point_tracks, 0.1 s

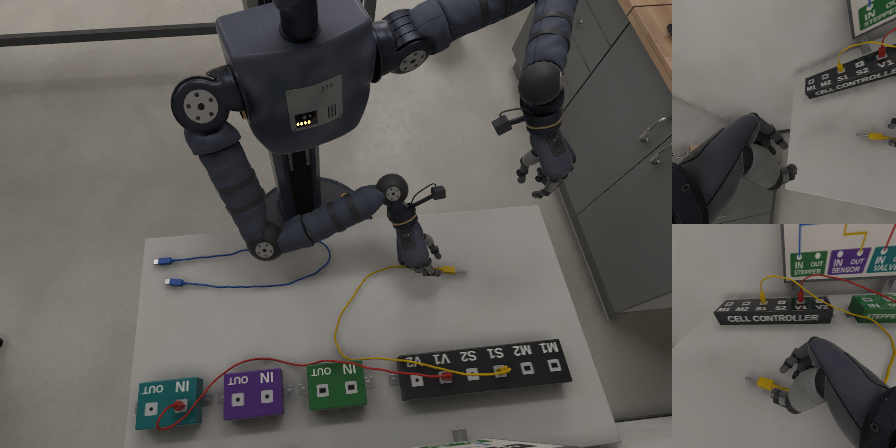R 243 95 1004, 62 41 67, -13 89 -43, 14, tips 15 26 124, 16 68 126, 6 44 74, -10 40 66, -22 39 59. L 407 -80 878, -1 43 90, -57 -75 35, 14, tips 15 -26 124, 15 -67 126, 6 -44 75, -10 -40 66, -21 -39 60. Base. Camera 985, 1 -43 -90
0: (411.2, 243.8, 0.924)
1: (436.3, 256.0, 1.011)
2: (435.9, 269.3, 0.997)
3: (0.015, 0.026, 0.124)
4: (0.016, 0.068, 0.126)
5: (0.006, 0.044, 0.074)
6: (-0.010, 0.040, 0.066)
7: (-0.022, 0.039, 0.059)
10: (557.0, 151.3, 0.769)
11: (522.9, 179.0, 0.884)
12: (534.8, 190.6, 0.872)
13: (0.015, -0.026, 0.124)
14: (0.015, -0.067, 0.126)
15: (0.006, -0.044, 0.075)
16: (-0.010, -0.040, 0.066)
17: (-0.021, -0.039, 0.060)
base: (0.000, 0.000, 0.000)

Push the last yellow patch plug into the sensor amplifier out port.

0: (414.1, 246.0, 0.933)
1: (439.0, 257.8, 1.020)
2: (438.7, 270.9, 1.005)
3: (0.015, 0.027, 0.124)
4: (0.016, 0.067, 0.125)
5: (0.006, 0.043, 0.074)
6: (-0.010, 0.041, 0.065)
7: (-0.022, 0.040, 0.059)
10: (557.1, 151.5, 0.769)
11: (522.9, 179.0, 0.884)
12: (535.0, 190.8, 0.872)
14: (0.015, -0.068, 0.126)
15: (0.006, -0.044, 0.074)
16: (-0.010, -0.040, 0.065)
17: (-0.022, -0.039, 0.059)
